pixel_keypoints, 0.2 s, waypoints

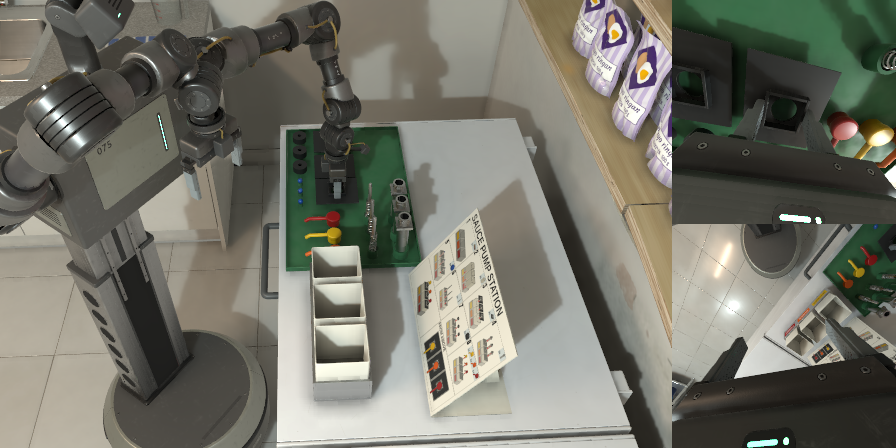R -236 -96 1295, 0 67 74, 58 -60 55, 110. L 3 -111 1976, 0 68 73, 6 73 -68, 53. Base. Camera 1434, 0 -67 -74

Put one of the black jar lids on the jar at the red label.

R371356500358455500402400500 L500399473501457476499434473 B500500500
